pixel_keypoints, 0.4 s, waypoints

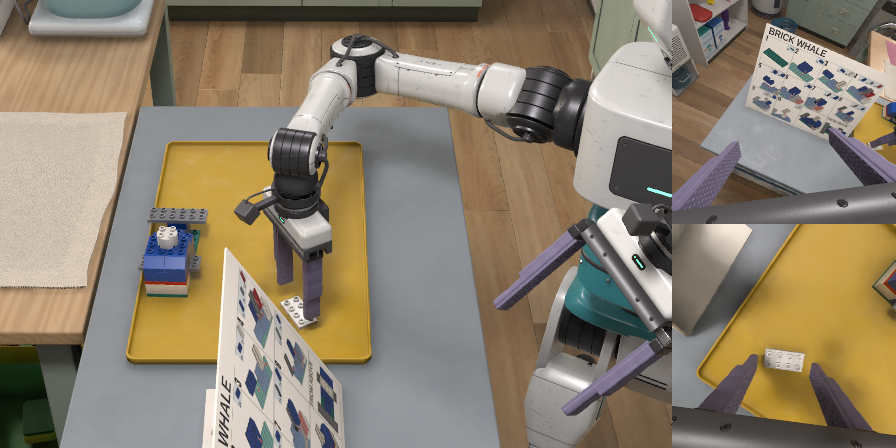R -57 104 1689, -1 78 62, -48 -55 68, 76. L 221 138 1210, -65 64 42, -45 -76 47, 128. Base. Camera 1185, 1 -78 -62

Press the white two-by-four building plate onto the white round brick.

R460521506477641506447585506 L786587500 B500500500
